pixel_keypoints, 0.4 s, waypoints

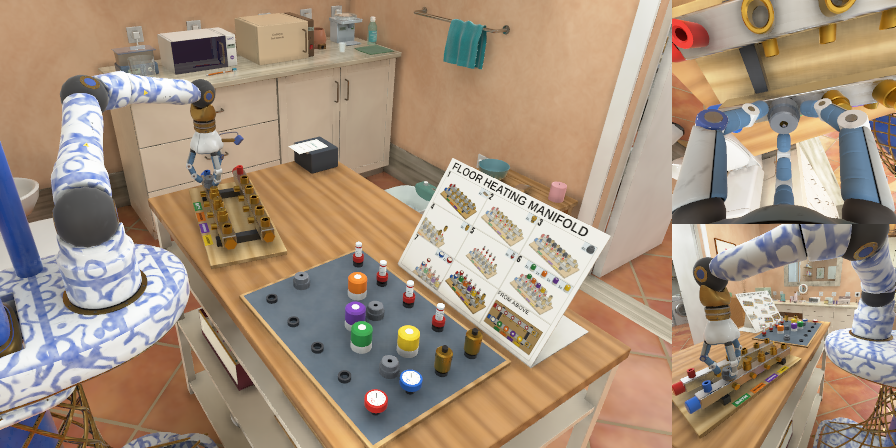R -367 -136 1556, -3 85 52, -37 48 -80, 43, tips 0 -29 146, 25 15 146, -26 15 146. Base. Camera 801, 1 -85 -52

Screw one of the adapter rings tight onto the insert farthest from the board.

R370370499372422496376434502t500501500i500500500m500500500 B500500500
